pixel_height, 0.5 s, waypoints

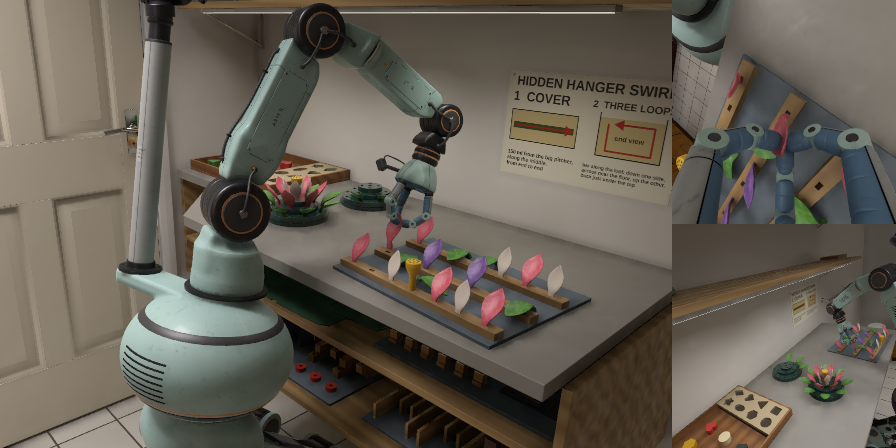R 146 419 1250, -36 89 -29, 70 46 54, 4, tips 0 -11 133, 8 5 132, -7 5 132. Base. Camera 499, 1 32 95, 100 -2 0

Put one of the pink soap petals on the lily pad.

R397217096500500500496t500505497i497497498m502496498 B500500500
